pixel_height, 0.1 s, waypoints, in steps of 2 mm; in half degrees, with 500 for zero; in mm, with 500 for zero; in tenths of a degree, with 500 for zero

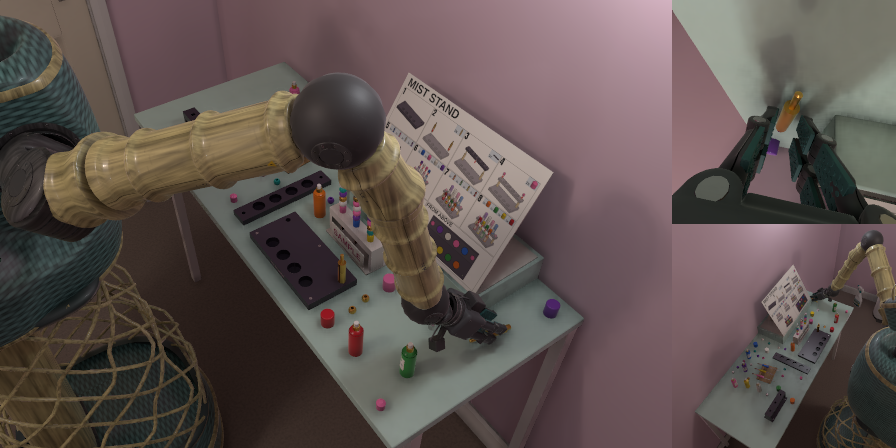R 309 1081 778, 65 71 27, -38 0 93, 26. Base. Camera 1901, 0 71 70, 100 0 0

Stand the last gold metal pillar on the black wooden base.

R487327406500500500502 B500500500
